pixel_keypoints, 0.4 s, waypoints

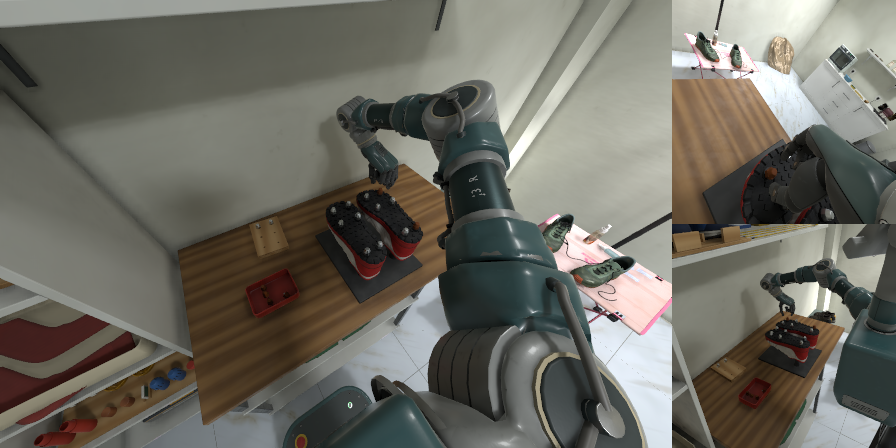R 144 -131 715, 1 66 75, 84 41 -36, 21, tips 15 22 124, 16 72 125, 6 44 74, -10 41 66, -22 39 60. Base. Head -30 49. Camera 678, 0 -65 -76

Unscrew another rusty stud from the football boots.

R550387500536434502551442500t500500500i500500500m500500499r500500499l500500500 B500500500
